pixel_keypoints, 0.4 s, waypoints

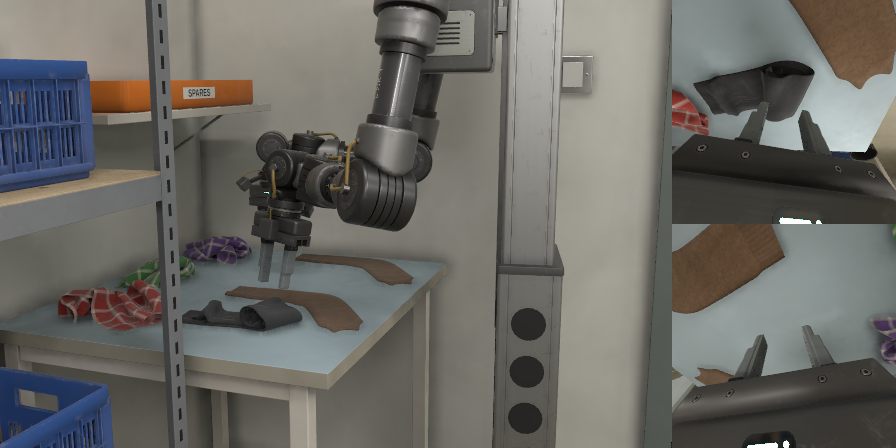R -141 30 1800, 1 98 18, -83 -9 55, 50. L -117 103 1466, -16 98 11, 75 19 -63, 44. Base. Camera 1236, -1 -98 -18

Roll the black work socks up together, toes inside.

R437441500 L475506475466603493443577491 B500500500
